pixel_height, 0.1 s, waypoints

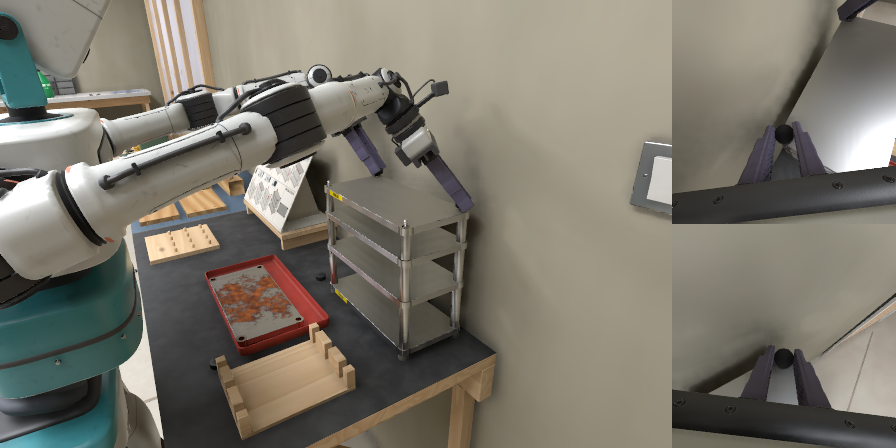R 231 264 726, 60 79 -10, -16 0 -99, 29. L 91 261 991, 52 81 -26, -45 1 -89, 27. Base. Camera 582, -2 38 92, 100 5 0

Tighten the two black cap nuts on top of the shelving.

R463198320499500499472 L377173305501500502473 B500500500
